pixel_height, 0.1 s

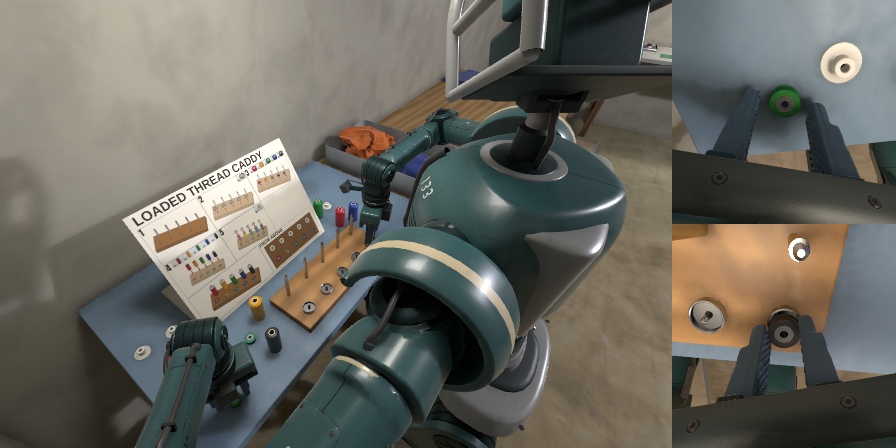R 98 601 621, -1 100 0, 31 1 95, 24. L -191 630 219, 0 100 0, 84 0 54, 40. Base. Camera 656, 0 67 74, 100 0 0

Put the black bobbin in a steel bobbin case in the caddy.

R369237048500500500492 L232396022500500500494 B500500500
